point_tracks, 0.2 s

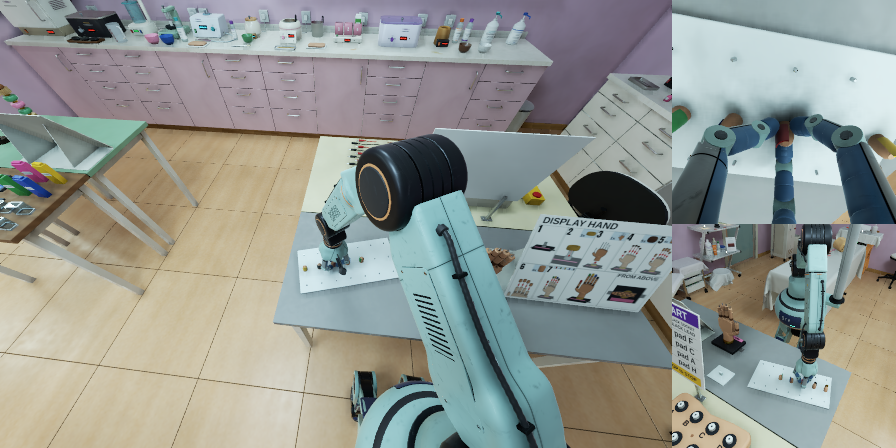R -8 142 811, 0 60 80, -98 -15 12, 13, tips 0 -14 146, 13 7 146, -12 7 146. Base. Camera 763, 0 -59 -81
0: (332.2, 245.1, 0.714)
1: (337.2, 263.1, 0.809)
2: (328.3, 261.5, 0.813)
3: (0.000, -0.014, 0.146)
4: (0.013, 0.007, 0.146)
5: (-0.012, 0.007, 0.146)
base: (0.000, 0.000, 0.000)

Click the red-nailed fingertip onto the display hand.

0: (332.2, 245.1, 0.714)
1: (335.4, 262.8, 0.810)
2: (330.0, 261.8, 0.812)
3: (0.000, -0.006, 0.142)
4: (0.002, 0.002, 0.140)
5: (0.000, 0.000, 0.140)
